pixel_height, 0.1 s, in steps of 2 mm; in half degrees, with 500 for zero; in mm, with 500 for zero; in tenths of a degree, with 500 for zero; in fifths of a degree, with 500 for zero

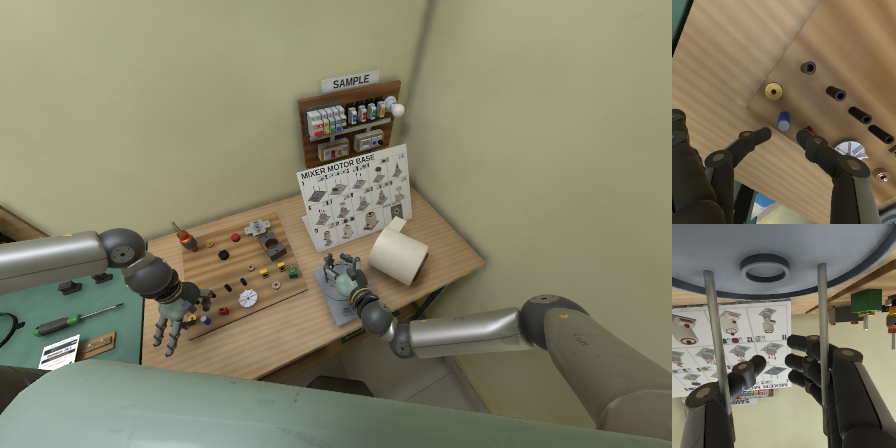R -3 657 380, -44 28 85, -89 0 -46, 20, tips 0 -29 141, 23 12 143, 0 8 143, -23 11 143. L -387 677 217, -1 100 -2, 51 2 86, 28, tips 0 23 145, 23 -103 129, 0 -22 146, -23 -101 131. Base. Head 7 51. Camera 1571, 0 78 63, 100 0 0

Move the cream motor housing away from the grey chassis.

R334260455498500499485t500516498i500487496m500491497r500492498 L198314447t500501500i500500500m500500500r500498498 B500500500
